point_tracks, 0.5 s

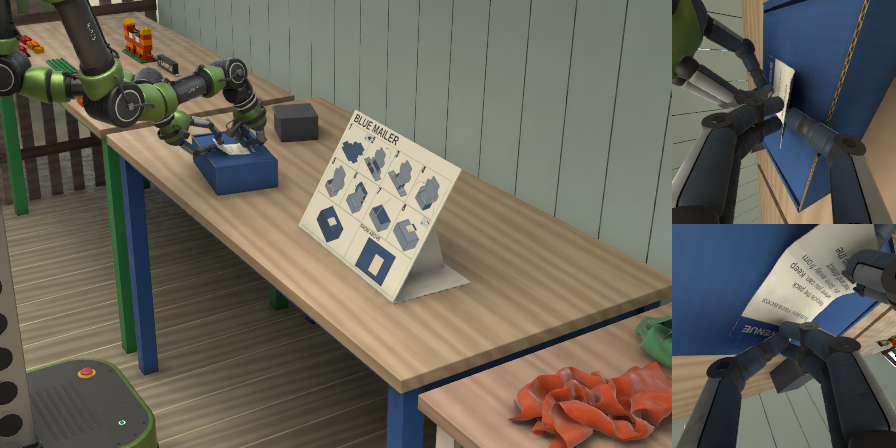R -226 -214 2616, -10 50 86, -83 -51 20, 0, tips 0 -4 143, 12 5 145, -12 2 146. L -309 -208 2586, 82 29 49, -44 87 21, 1, tips 0 9 144, 12 -9 146, -12 -9 147. Base. Camera 995, 0 -91 -42
0: (249.0, 112.8, 2.513)
1: (250.9, 142.3, 2.614)
2: (244.6, 138.4, 2.618)
3: (0.000, -0.004, 0.143)
4: (0.012, 0.005, 0.145)
5: (-0.012, 0.002, 0.146)
10: (172.5, 125.8, 2.527)
11: (213.0, 145.3, 2.588)
12: (216.3, 138.2, 2.584)
13: (0.000, 0.009, 0.144)
14: (0.012, -0.009, 0.146)
15: (-0.012, -0.009, 0.147)
base: (0.000, 0.000, 0.000)

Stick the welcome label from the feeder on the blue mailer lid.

0: (248.4, 117.0, 2.516)
1: (250.3, 146.7, 2.617)
2: (244.0, 142.8, 2.621)
3: (0.000, -0.006, 0.144)
4: (0.012, 0.002, 0.146)
10: (172.8, 126.0, 2.528)
11: (210.7, 150.9, 2.592)
12: (219.1, 133.0, 2.581)
13: (0.000, 0.029, 0.146)
14: (0.012, -0.020, 0.146)
15: (-0.012, -0.020, 0.147)
